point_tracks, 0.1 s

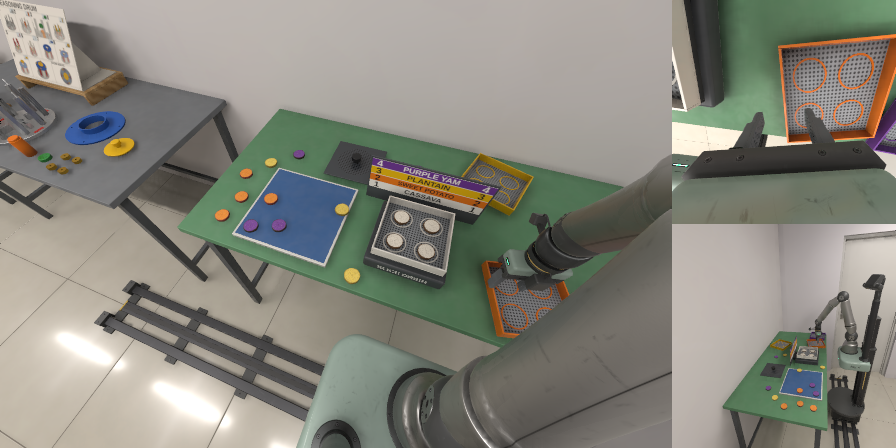R 405 141 615, 0 56 83, 99 9 -6, 58. Base. Camera 688, 0 -56 -83
0: (540.0, 260.4, 0.515)
1: (489.7, 281.2, 0.617)
2: (523.9, 284.7, 0.612)
base: (0.000, 0.000, 0.000)

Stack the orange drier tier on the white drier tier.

0: (536.0, 263.4, 0.525)
1: (487.3, 283.5, 0.627)
2: (521.1, 286.9, 0.622)
